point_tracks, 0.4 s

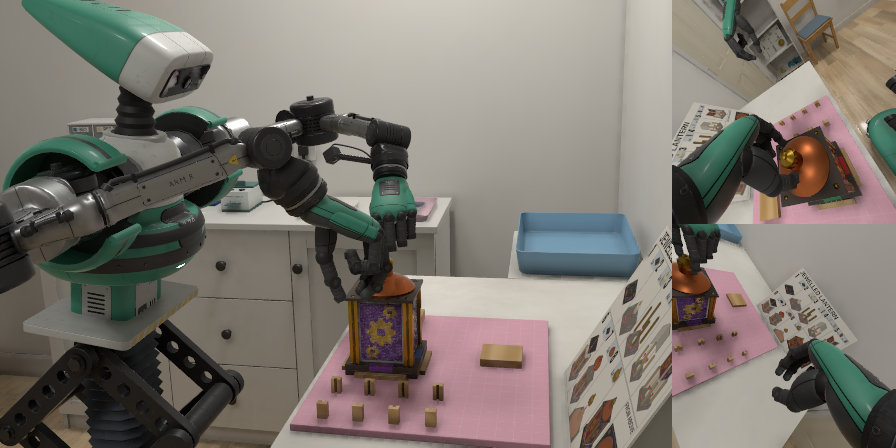R 20 84 1022, 5 97 24, 96 -12 27, 16, tips 15 31 125, 24 62 125, 6 63 126, -10 40 66, -22 39 60. L 83 58 1360, 6 97 22, 6 -23 97, 27, tips 15 -17 124, 15 -76 125, 6 -43 74, -10 -40 66, -21 -39 59. Base. Camera 585, -4 -97 -24
0: (346.3, 197.2, 0.993)
1: (337.2, 290.7, 1.017)
2: (364.0, 286.8, 1.027)
3: (0.015, 0.031, 0.125)
4: (0.024, 0.062, 0.125)
5: (0.006, 0.063, 0.126)
6: (-0.010, 0.040, 0.066)
7: (-0.022, 0.039, 0.060)
10: (380.7, 188.0, 1.333)
11: (383.7, 253.5, 1.383)
12: (383.8, 261.0, 1.337)
13: (0.015, -0.017, 0.124)
14: (0.015, -0.076, 0.125)
15: (0.006, -0.043, 0.074)
16: (-0.010, -0.040, 0.066)
17: (-0.021, -0.039, 0.059)
base: (0.000, 0.000, 0.000)

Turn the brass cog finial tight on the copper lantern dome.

0: (346.4, 197.3, 0.993)
1: (337.1, 290.8, 1.017)
2: (364.2, 286.9, 1.027)
6: (-0.010, 0.040, 0.065)
7: (-0.021, 0.039, 0.060)
10: (380.1, 187.9, 1.331)
11: (383.1, 253.7, 1.379)
12: (383.8, 260.3, 1.340)
13: (0.015, -0.022, 0.124)
14: (0.014, -0.072, 0.125)
